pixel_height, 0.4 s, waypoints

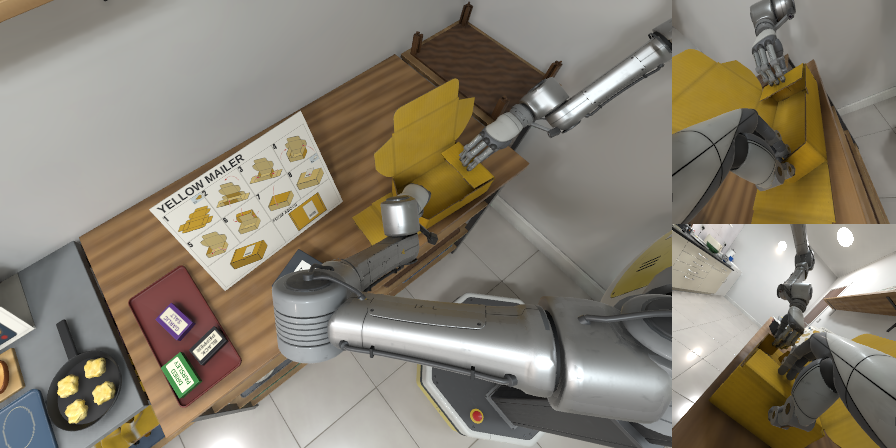R 359 835 583, -41 90 -15, -73 -43 -53, 48, tips 13 18 134, 25 82 135, 6 83 135, -11 83 132. L 170 858 433, -2 100 9, -52 6 -85, 0, tips 17 -43 134, 24 -56 135, 7 -57 135, -11 -55 133. Base. Camera 916, -4 90 43, 100 5 0

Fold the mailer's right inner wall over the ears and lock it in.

R473168067517507474479t501509499i500495500m500497500r500494500 L411215049499500502500t503471486i498515493m499509495r500509496 B500500500
